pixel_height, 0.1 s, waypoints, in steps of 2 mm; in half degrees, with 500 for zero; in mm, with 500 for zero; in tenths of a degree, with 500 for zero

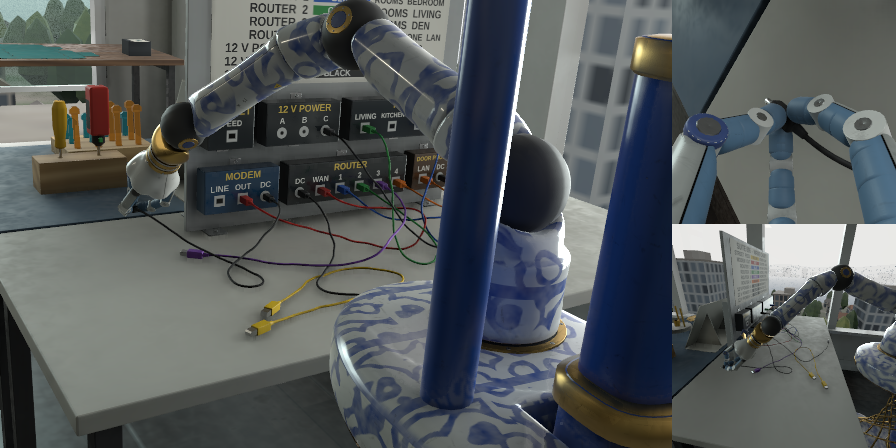R -334 434 1325, -45 71 54, 46 70 -54, 6, tips 0 -7 145, 12 4 146, -12 4 146. Base. Camera 1315, 2 32 95, 100 -7 0

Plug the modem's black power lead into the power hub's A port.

R134202441499500500494t500505497i486495493m514495493 B500500500
